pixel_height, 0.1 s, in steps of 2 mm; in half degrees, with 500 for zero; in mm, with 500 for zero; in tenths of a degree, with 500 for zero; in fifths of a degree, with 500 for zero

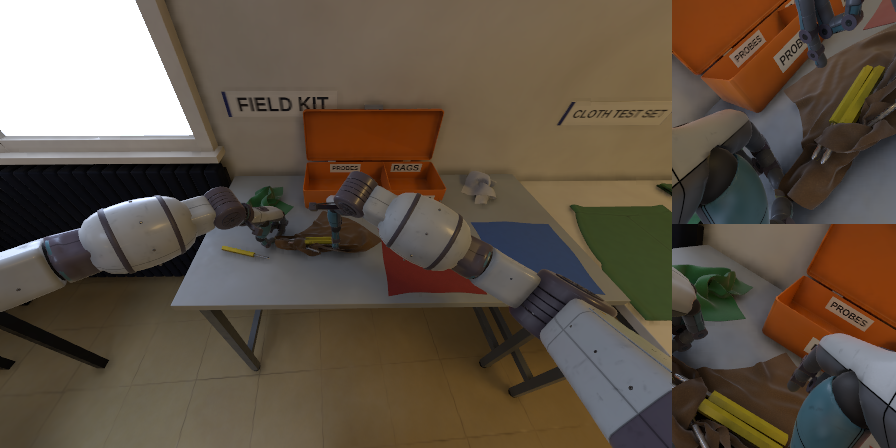R -8 571 543, -10 99 -6, -11 5 99, 69, tips 21 -3 153, 21 119 155, 8 54 93. L -207 624 549, 0 100 0, -48 0 -88, 2, tips 24 -41 133, 27 -71 135, 9 -56 79. Base. Head 0 45. Camera 1448, 0 71 71, 100 0 0

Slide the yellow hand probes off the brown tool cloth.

R331229437501499500493t500504500i500495500m500500501 L275238411500500500498t500496499i501504498m500500500 B500500500
